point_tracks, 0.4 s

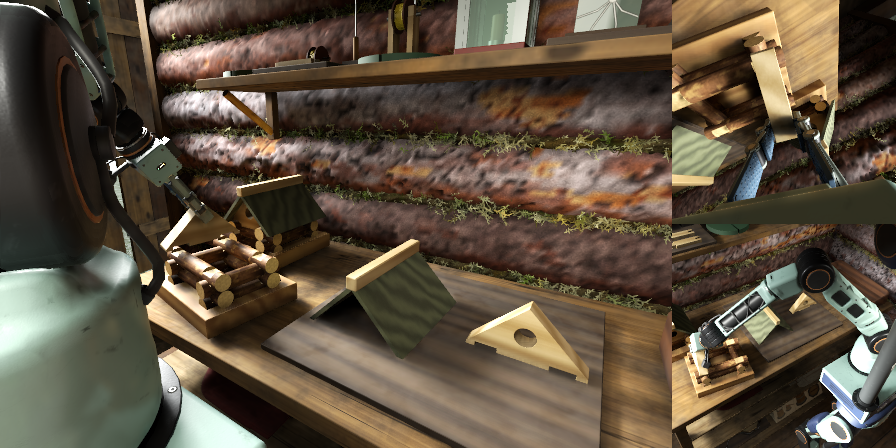R -302 -30 801, 32 61 73, -70 -36 61, 31. Base. Camera 391, -1 -96 -29
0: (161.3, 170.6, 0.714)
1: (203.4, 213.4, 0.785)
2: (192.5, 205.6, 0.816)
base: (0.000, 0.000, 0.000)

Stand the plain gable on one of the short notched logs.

0: (163.5, 176.6, 0.718)
1: (201.3, 216.5, 0.799)
2: (197.0, 213.3, 0.811)
